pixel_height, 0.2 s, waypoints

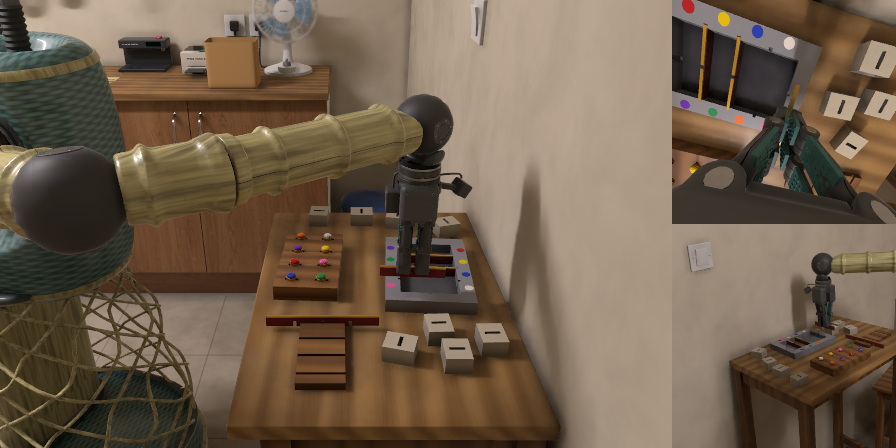R 123 486 835, -1 100 0, -6 0 -100, 3. Camera 571, 0 45 89, 100 0 0

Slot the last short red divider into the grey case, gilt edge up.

R429261060500502499497
